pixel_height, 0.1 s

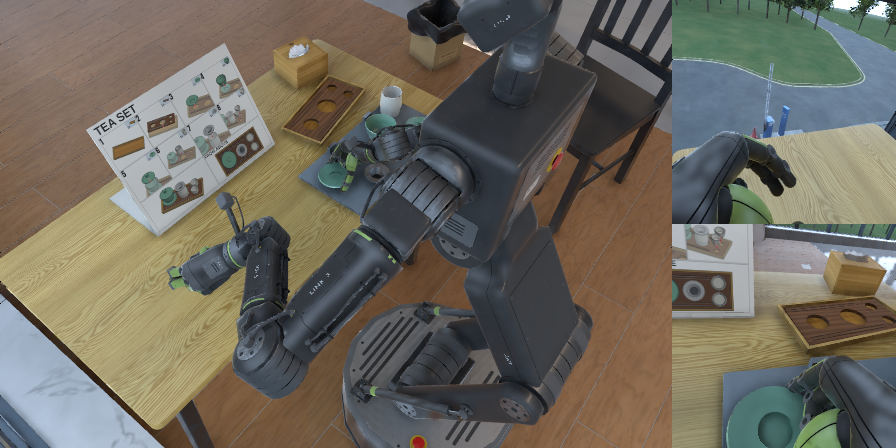R 17 1128 1059, -42 89 -16, -35 0 94, 59, tips 15 -4 124, 15 98 126, 6 43 68, -10 40 61, -21 40 55. L -296 1003 682, -53 70 48, 67 0 74, 31, tips 15 -24 124, 24 -70 125, 6 -70 125, -10 -40 66, -21 -39 60. Base. Camera 1158, 1 78 62, 100 -1 0

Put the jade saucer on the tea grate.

R336173029500500500484t501517502i501486502m500500498r500500498l500500499 L185265155500500500501t500500500i500500500m501500500r500500500l500500500
